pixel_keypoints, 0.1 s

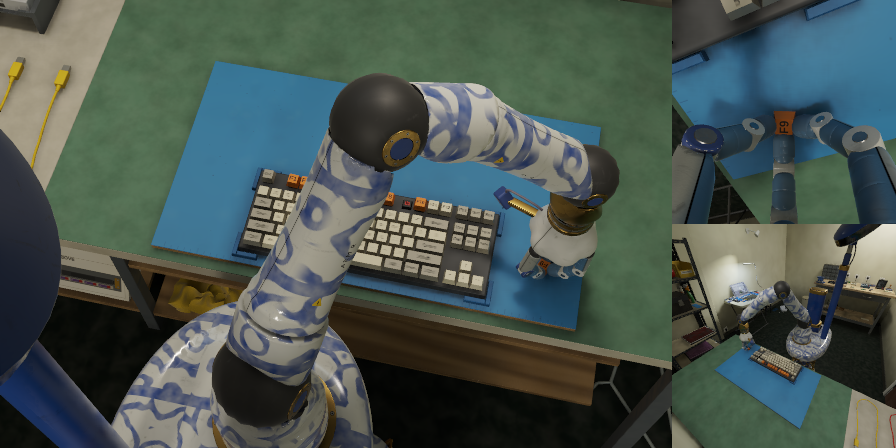R 301 59 1357, 2 46 89, 89 -42 20, 9, tips 0 -16 146, 14 8 146, -5 3 146. Base. Camera 2132, -3 -46 -89

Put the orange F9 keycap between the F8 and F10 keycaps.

R714480487691543490706539487t500502498i497498498m502498499 B500500500
